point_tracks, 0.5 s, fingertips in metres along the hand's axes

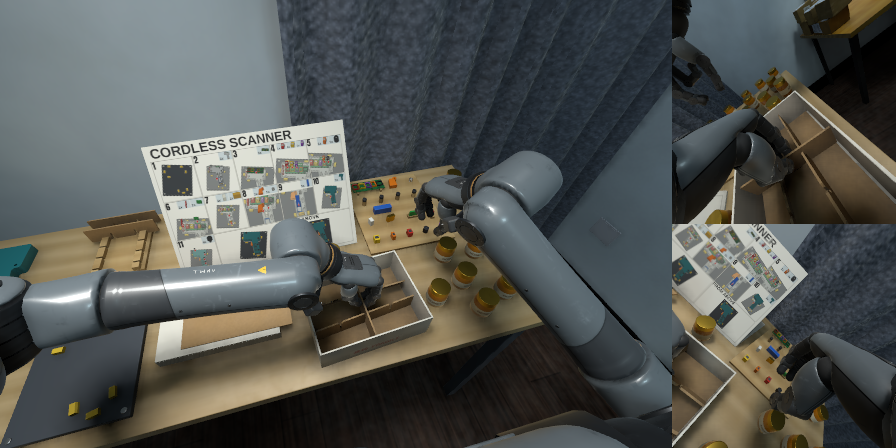R 192 -6 604, 4 59 80, -38 -74 56, 28, tips 17 25 123, 26 69 124, 6 69 125, -13 40 66. L 53 154 614, 7 68 73, -96 24 -14, 0, tips 17 -39 122, 24 -54 124, 6 -53 124, -14 -43 56. Base. Camera 611, 0 -67 -74
0: (446.6, 177.1, 0.508)
1: (438.0, 229.1, 0.590)
2: (424.7, 211.6, 0.617)
3 thumb: (0.017, 0.025, 0.123)
4 index: (0.026, 0.069, 0.124)
5 middle: (0.006, 0.069, 0.125)
6 ring: (-0.013, 0.040, 0.066)
10: (360.9, 264.5, 0.527)
11: (356.4, 300.3, 0.613)
12: (365.8, 297.7, 0.616)
13 thumb: (0.017, -0.039, 0.122)
14 index: (0.024, -0.054, 0.124)
15 middle: (0.006, -0.053, 0.124)
16 ring: (-0.014, -0.043, 0.056)
base: (0.000, 0.000, 0.000)

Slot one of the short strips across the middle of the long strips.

0: (418.5, 217.3, 0.508)
1: (414.4, 264.0, 0.590)
2: (402.1, 245.1, 0.618)
3 thumb: (0.017, 0.024, 0.123)
4 index: (0.025, 0.069, 0.124)
10: (360.9, 264.6, 0.528)
11: (356.3, 300.5, 0.614)
12: (365.9, 297.7, 0.616)
13 thumb: (0.018, -0.052, 0.117)
14 index: (0.023, -0.045, 0.120)
15 middle: (0.006, -0.049, 0.122)
